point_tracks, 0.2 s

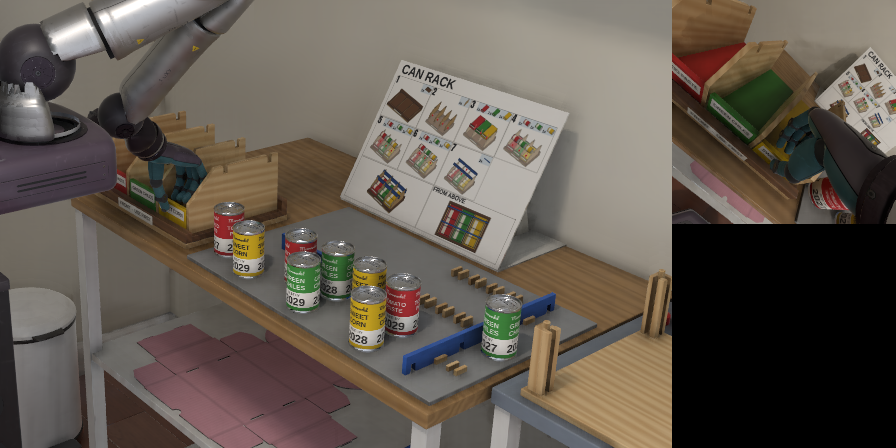R -294 -47 2044, 3 88 48, 61 -39 69, 15, tips 15 22 125, 21 53 119, 5 50 116, -11 48 113, -28 73 110. Base. Camera 1662, 4 -92 -39
0: (167.7, 137.2, 1.987)
1: (167.3, 201.0, 2.032)
2: (180.9, 193.9, 2.056)
3: (0.015, 0.022, 0.125)
4: (0.021, 0.053, 0.119)
5: (0.005, 0.050, 0.116)
6: (-0.011, 0.048, 0.113)
7: (-0.028, 0.073, 0.110)
base: (0.000, 0.000, 0.000)

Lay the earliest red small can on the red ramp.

0: (167.3, 112.0, 1.969)
1: (165.6, 177.7, 2.011)
2: (182.1, 169.3, 2.040)
3: (0.015, 0.025, 0.124)
4: (0.021, 0.063, 0.124)
5: (0.004, 0.063, 0.123)
6: (-0.012, 0.063, 0.120)
7: (-0.028, 0.071, 0.110)
